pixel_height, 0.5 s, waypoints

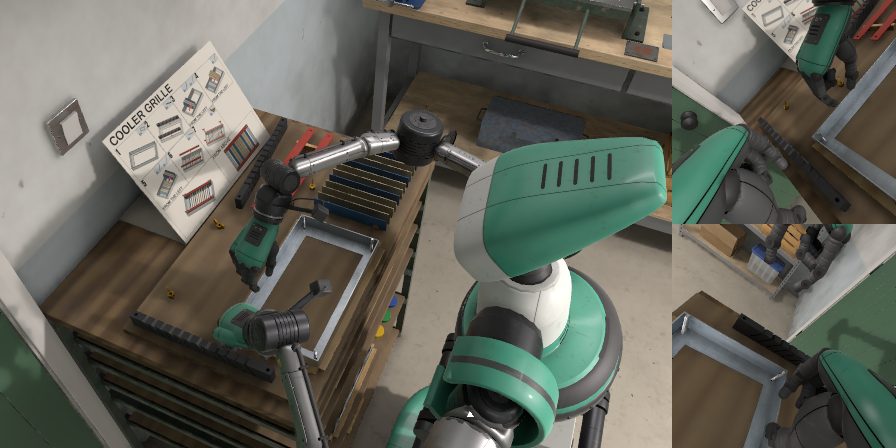R -137 970 699, 0 100 1, -52 1 -86, 17, tips 15 25 124, 15 69 126, 6 44 74, -10 40 66, -22 39 59. L -135 910 518, 0 100 3, 74 2 -67, 28, tips 15 -18 125, 15 -77 126, 6 -44 74, -10 -40 66, -22 -39 59. Base. Camera 1080, 1 75 66, 100 -1 0

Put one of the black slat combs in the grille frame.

R302232139500516499499t500501500i500500500m500500500r500500500l501499501 L231339137498424500481t501485498i501517498m500500499r500500499l500500500 B500500500
